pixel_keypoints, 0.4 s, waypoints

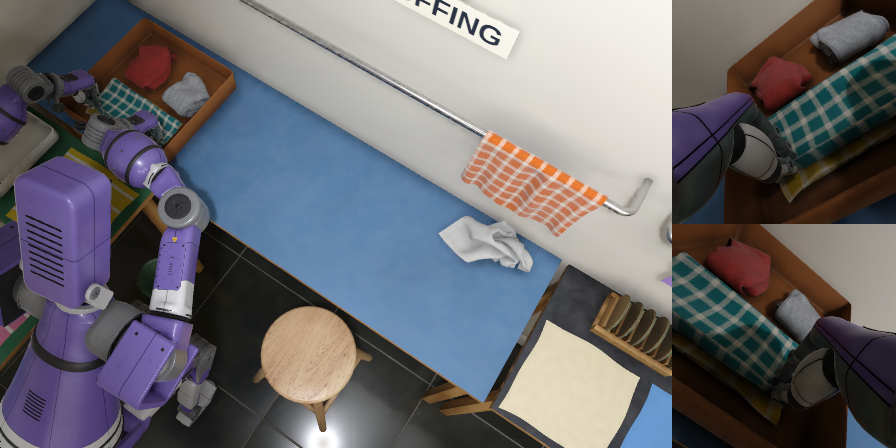R -511 -234 1478, -1 36 93, 49 -81 32, 0, tips 14 38 124, 21 49 125, 6 51 126, -13 47 122. L -677 -340 1516, -1 36 93, -56 77 -30, 0, tips 17 -39 125, 21 -52 126, 6 -48 125, -13 -47 122. Base. Camera 2126, 1 -35 -93

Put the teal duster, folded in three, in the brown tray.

R300334500t502504497i499505499m498509499r500513501 L242278501t500496496i499498498m498490500r500489500 B500500500
